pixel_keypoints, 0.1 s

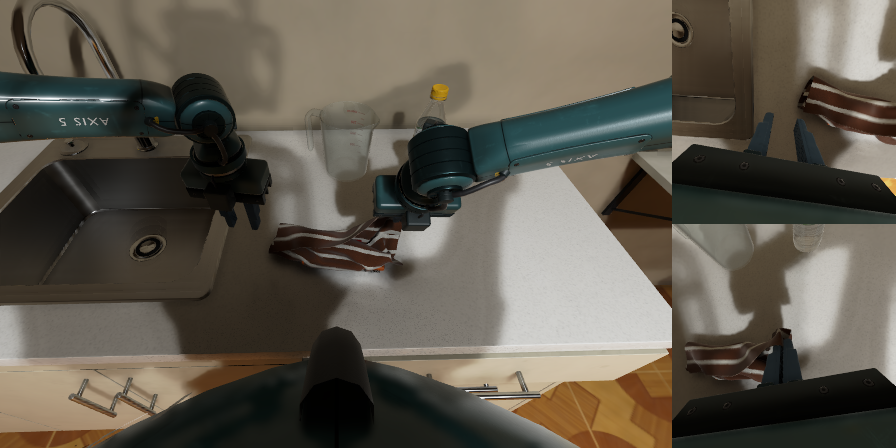R 108 -15 534, 0 24 97, 100 0 0, 2. L -155 -7 533, -1 60 80, 99 11 -7, 30. Base. Head 0 48. Camera 1403, 0 -67 -74

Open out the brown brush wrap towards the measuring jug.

R577434503553476501568476501 L387426475421503486393495490 B500500500 E500500
